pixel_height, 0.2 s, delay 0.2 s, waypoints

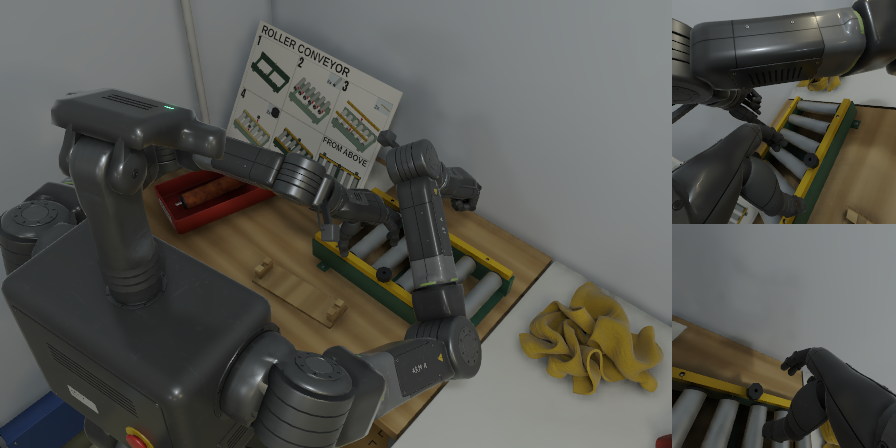R 226 883 865, 6 100 4, 84 -7 54, 78, tips 15 1 124, 24 93 126, 6 93 126, -10 40 66, -21 39 59. L 69 876 769, 8 100 6, -95 9 -30, 77, tips 15 -1 125, 24 -93 126, 6 -93 126, -10 -41 66, -22 -39 60. Base. Camera 1026, 1 73 68, 100 -1 0

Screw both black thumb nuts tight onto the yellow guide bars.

R452212160503480494502t500499500i500501500m500501500r500500500l500500500 L346227180508513490503t500501500i500499500m500499500r500500500l500500500 B500500501
